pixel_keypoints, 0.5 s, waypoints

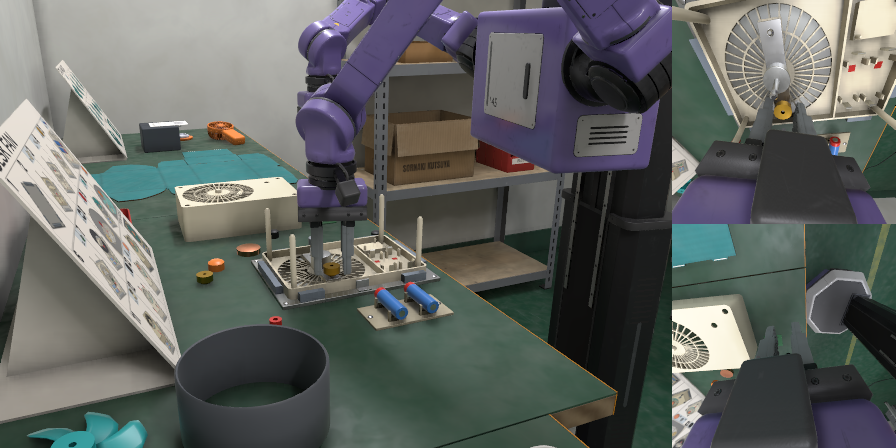R -25 -148 1192, 1 94 33, 91 -14 40, 22. L -5 58 841, 1 95 33, 100 -2 5, 31. Base. Camera 1163, -1 -95 -32

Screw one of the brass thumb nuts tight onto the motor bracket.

R486303500 L494438500499548525490568473
